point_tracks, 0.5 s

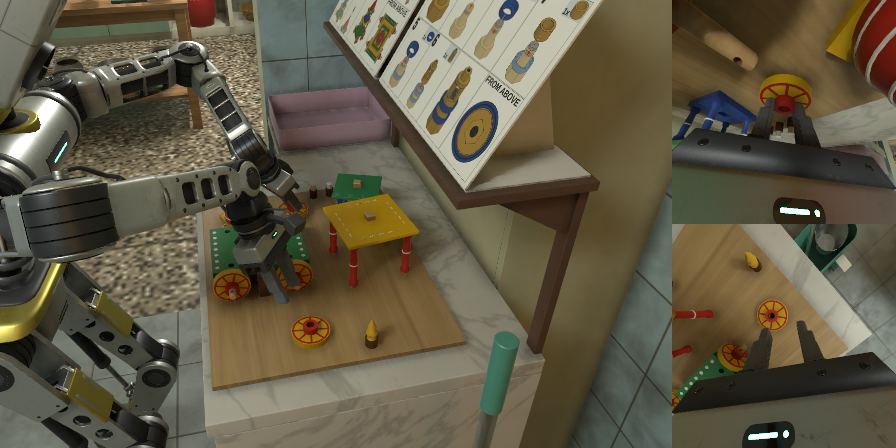R -83 108 942, 33 83 45, -32 55 -77, 36. L -105 -51 1333, 37 52 77, -67 -42 61, 27. Base. Camera 775, -1 -82 -58
0: (257.5, 228.5, 0.888)
1: (291.8, 276.6, 0.964)
2: (279.1, 297.8, 0.920)
10: (267.8, 172.1, 1.241)
11: (285.0, 198.0, 1.347)
12: (297.2, 205.7, 1.319)
base: (0.000, 0.000, 0.000)

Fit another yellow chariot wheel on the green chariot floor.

10: (289.5, 148.9, 1.223)
11: (278.0, 190.2, 1.302)
12: (290.8, 195.8, 1.292)
